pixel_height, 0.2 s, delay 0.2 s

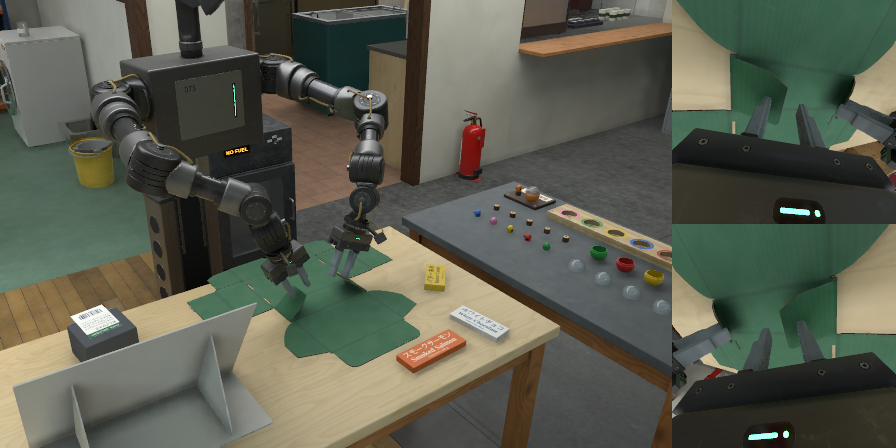R -94 857 1372, 32 92 24, -73 40 -55, 36. L 10 857 1449, -32 92 -24, -73 -40 -55, 36. Base. Camera 916, 0 44 90, 100 0 0

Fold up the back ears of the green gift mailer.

R283283086481500526516 L351258087520500474516 B500500500
